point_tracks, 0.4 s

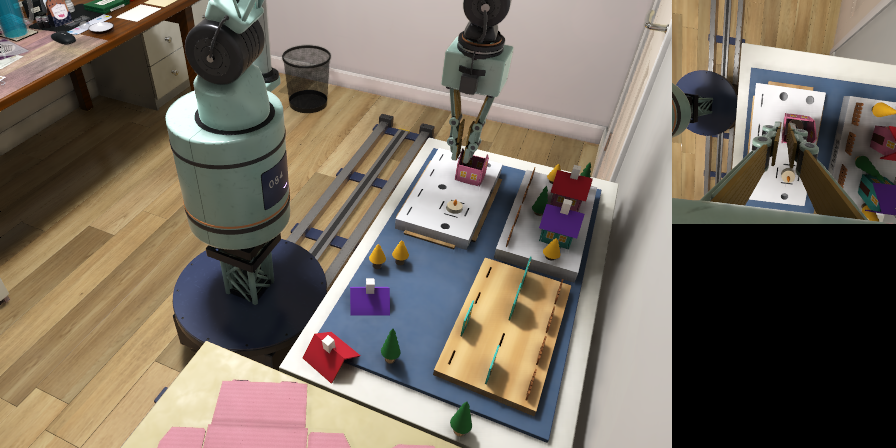R 284 -166 1295, 0 75 66, 90 28 -33, 13. Camera 1629, 0 -75 -66
0: (469.8, 101.3, 1.216)
1: (454.5, 147.1, 1.301)
2: (468.8, 150.7, 1.290)

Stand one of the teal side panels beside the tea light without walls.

0: (470.7, 95.6, 1.208)
1: (454.6, 142.0, 1.292)
2: (470.3, 145.9, 1.281)
